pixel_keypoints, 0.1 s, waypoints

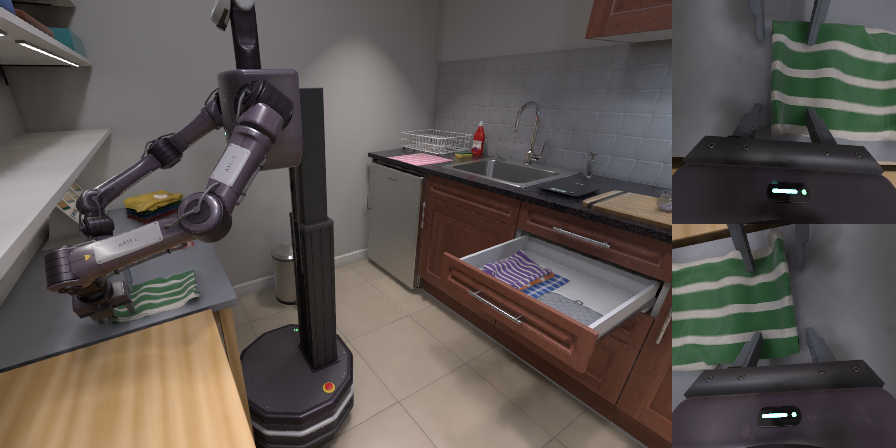R -661 205 974, 32 95 -6, -88 27 -40, 62. L -600 245 881, -18 60 78, 88 -26 40, 62. Base. Camera 1356, -2 -92 -39

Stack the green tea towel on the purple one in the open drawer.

R271544501295595499268608503 L263606500296626498266642502 B500500500
